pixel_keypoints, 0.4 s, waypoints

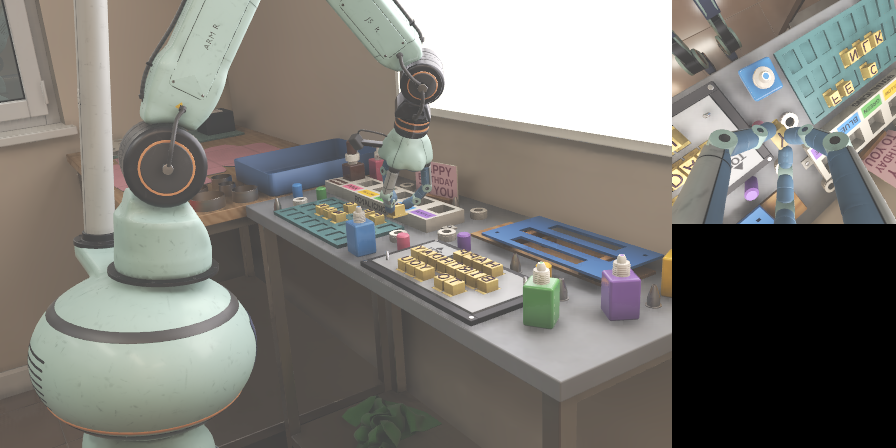R 110 -42 1312, -12 80 59, 52 -46 72, 16, tips 0 -19 146, 8 4 142, -17 12 146. Base. Camera 471, -9 -95 -31

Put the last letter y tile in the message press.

R610400449594492453599484445t500507497i500500500m507490496 B500500500
